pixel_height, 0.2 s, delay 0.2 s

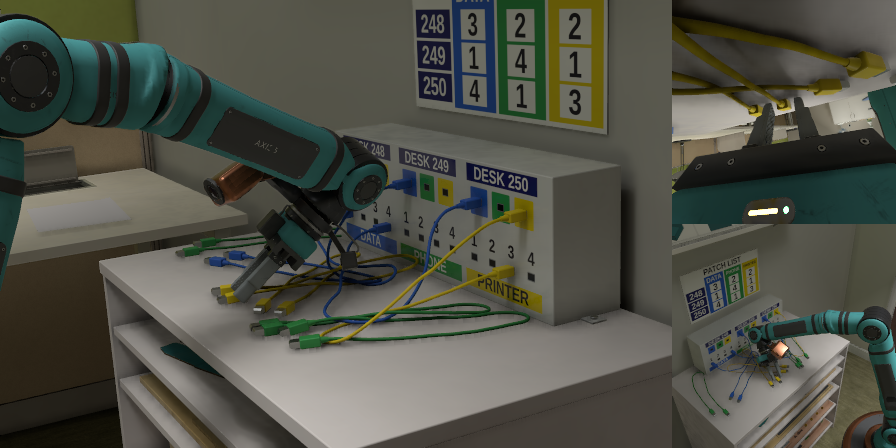R -157 417 1368, -73 67 -15, 20 0 -98, 28. Camera 436, -1 24 97, 100 6 0

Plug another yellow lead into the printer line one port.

R242288018500500500472
